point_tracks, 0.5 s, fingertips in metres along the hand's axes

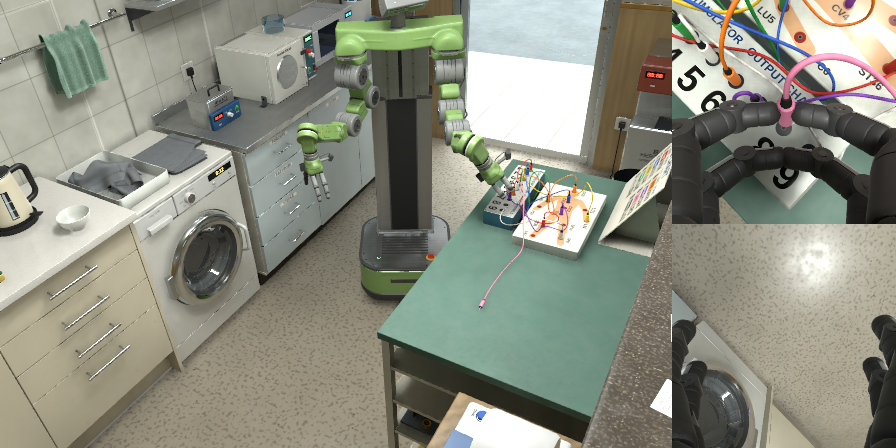R -79 -144 2467, 12 80 59, 39 50 -77, 126, tips 18 -74 147, 18 74 147, -18 74 147, -18 -74 147. L 606 -116 2145, 62 58 52, 17 55 -82, 6, tips 18 12 131, 18 -10 130, -18 -6 130, -18 6 129. Base. Camera 2111, -9 -81 -57
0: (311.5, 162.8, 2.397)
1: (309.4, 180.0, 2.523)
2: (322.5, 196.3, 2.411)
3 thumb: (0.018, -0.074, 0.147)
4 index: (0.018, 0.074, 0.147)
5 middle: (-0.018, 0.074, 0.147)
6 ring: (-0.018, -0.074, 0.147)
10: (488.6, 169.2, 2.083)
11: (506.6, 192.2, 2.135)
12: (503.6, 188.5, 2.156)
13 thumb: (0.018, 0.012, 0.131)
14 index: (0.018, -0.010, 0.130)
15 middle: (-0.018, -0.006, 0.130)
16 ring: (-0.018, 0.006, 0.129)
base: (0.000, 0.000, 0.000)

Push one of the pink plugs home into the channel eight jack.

10: (487.3, 175.5, 2.092)
11: (507.6, 195.1, 2.146)
12: (505.1, 192.2, 2.162)
13 thumb: (0.018, 0.008, 0.128)
14 index: (0.018, -0.003, 0.126)
15 middle: (-0.018, -0.001, 0.126)
16 ring: (-0.018, 0.001, 0.126)
